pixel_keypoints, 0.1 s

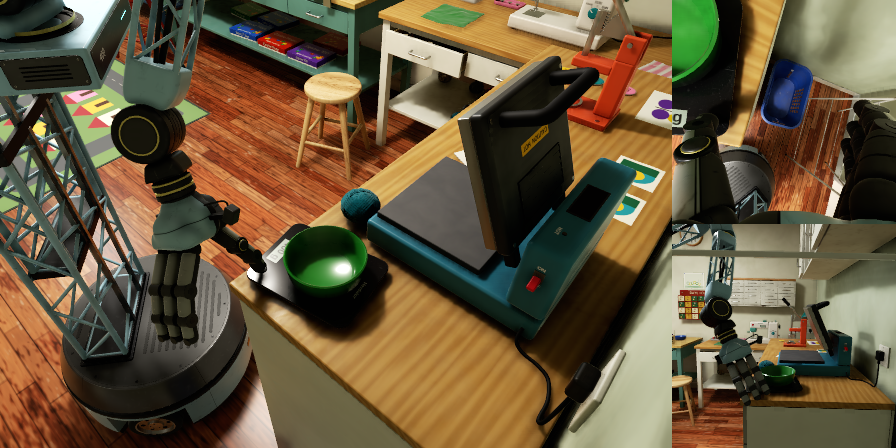R -189 116 751, 28 90 34, -48 44 -76, 152, tips 0 -101 171, 30 98 174, 0 98 174, -30 98 174. Camera 668, -1 -71 -70

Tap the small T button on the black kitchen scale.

R353481476414546478341628470t500501500i500499500m500500500r500500500
